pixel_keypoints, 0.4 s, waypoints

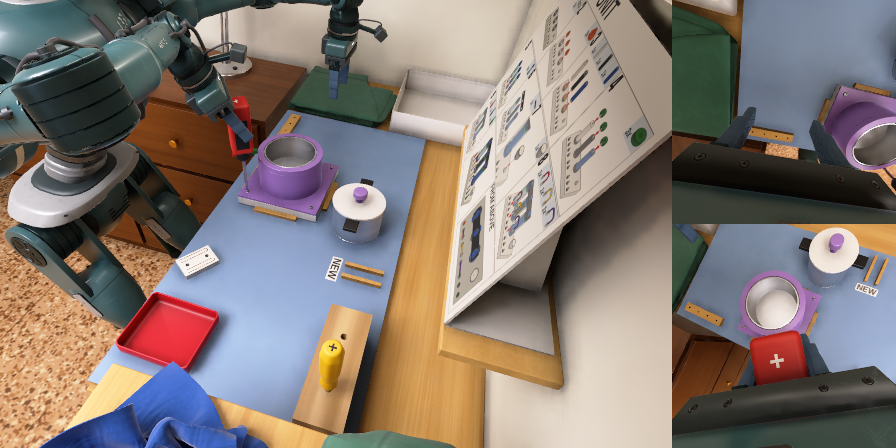R -183 -189 796, 41 50 76, 34 69 -64, 42. L 7 -340 997, -7 69 72, -28 67 -68, 76. Base. Camera 654, 7 -70 -71

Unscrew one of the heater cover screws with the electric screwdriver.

R369292508406350504411371512 L506220500496306500507281500 B500500500
